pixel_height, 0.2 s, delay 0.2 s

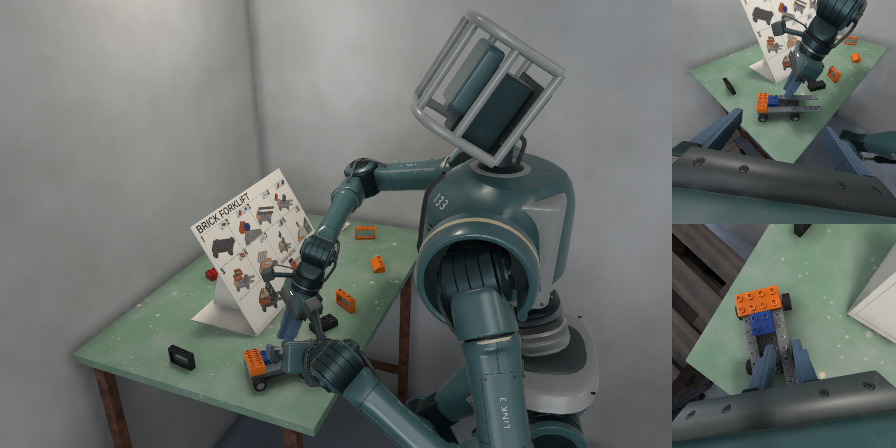R -129 738 993, -37 91 -16, -38 1 92, 24. L -75 631 810, -30 49 82, 95 20 23, 110. Base. Camera 802, -1 43 90, 100 3 0

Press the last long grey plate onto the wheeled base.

R281337066512500475499 L302350172 B500500500
